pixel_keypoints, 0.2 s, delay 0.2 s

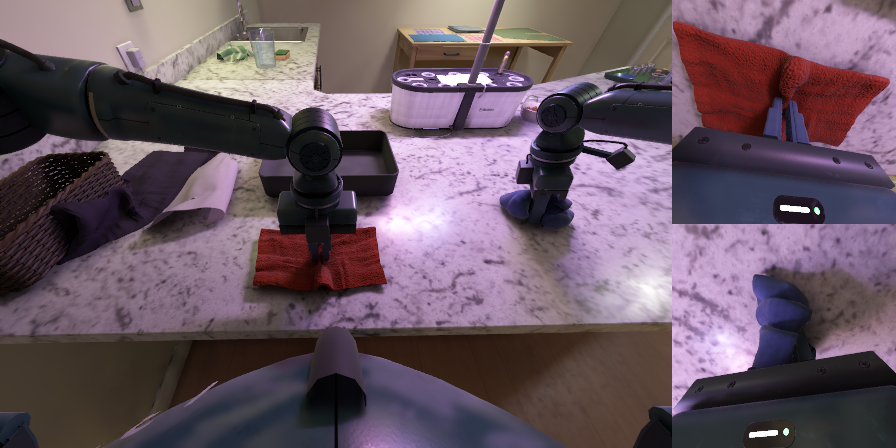R 408 -24 530, 23 74 63, -38 66 -65, 19. L -27 50 448, -1 70 72, 100 -1 2, 8. Base. Head 0 46. Camera 1286, 0 -70 -72

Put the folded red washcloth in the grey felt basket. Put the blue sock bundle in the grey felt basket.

R724375442703454447705469453 L479409379489506403475507403 B500500500
